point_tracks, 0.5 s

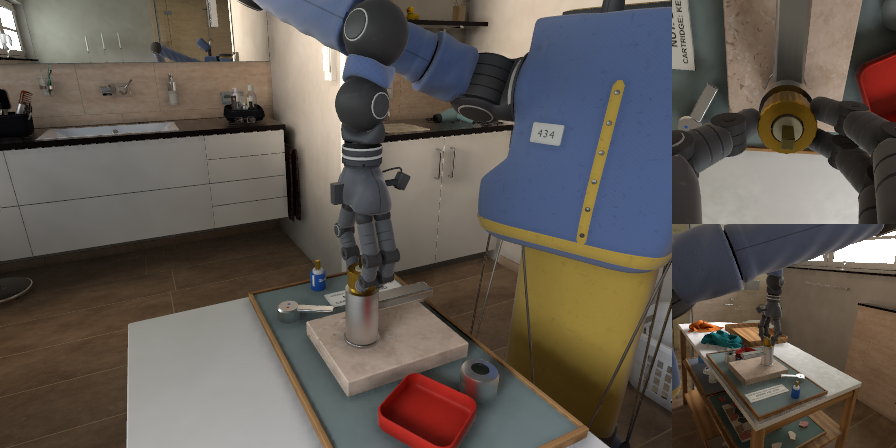R 42 76 700, 2 93 36, 41 32 -85, 38, tips 0 -30 175, 15 31 177, -15 31 178. Camera 1231, -1 -94 -35
0: (360.8, 199.4, 0.657)
1: (352.4, 262.1, 0.725)
2: (368.9, 276.8, 0.676)
3: (0.000, -0.030, 0.175)
4: (0.015, 0.031, 0.177)
5: (-0.015, 0.031, 0.178)

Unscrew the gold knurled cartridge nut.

0: (360.4, 198.0, 0.654)
1: (346.7, 267.1, 0.702)
2: (373.1, 269.1, 0.694)
3: (0.000, 0.001, 0.163)
4: (0.015, 0.004, 0.168)
5: (-0.015, 0.004, 0.169)
